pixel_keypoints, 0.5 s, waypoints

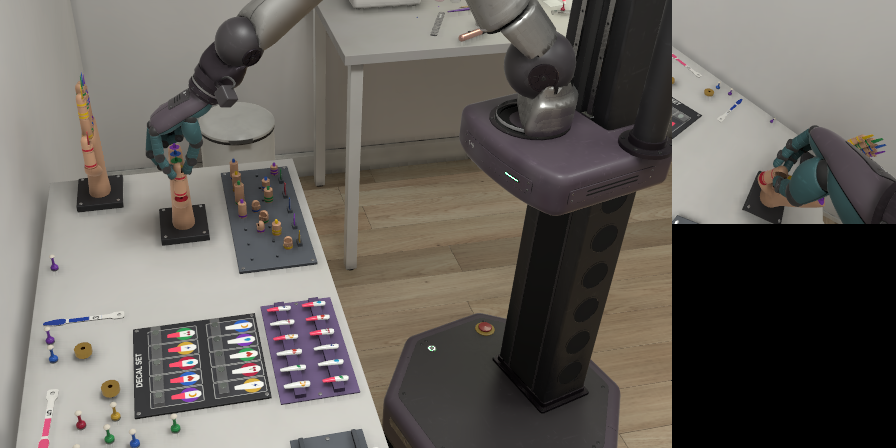R -260 -92 1321, -2 81 59, -99 8 -14, 10, tips 14 33 124, 24 56 126, 6 58 125, -10 41 57, -22 42 51. Base. Camera 1629, 1 -81 -58

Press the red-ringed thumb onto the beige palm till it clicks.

R334321502348417501336419502t501508498i498495498m500497498r500500500l500500500
